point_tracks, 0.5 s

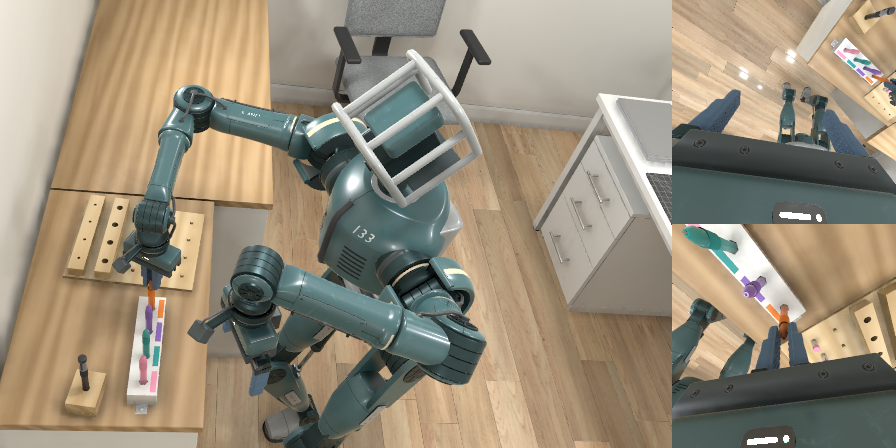R -397 124 1563, -19 66 73, -91 -40 12, 12. L -145 205 1126, -19 67 72, -42 -72 55, 110. Base. Camera 1428, 19 -67 -72
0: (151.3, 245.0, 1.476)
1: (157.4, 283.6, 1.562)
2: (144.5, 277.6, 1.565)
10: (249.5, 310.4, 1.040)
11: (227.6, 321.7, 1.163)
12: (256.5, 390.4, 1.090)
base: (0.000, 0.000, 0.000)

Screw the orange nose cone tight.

0: (150.9, 246.6, 1.481)
1: (154.6, 284.3, 1.566)
2: (147.1, 279.9, 1.570)
10: (249.5, 310.3, 1.040)
11: (227.5, 321.7, 1.163)
12: (256.5, 390.3, 1.091)
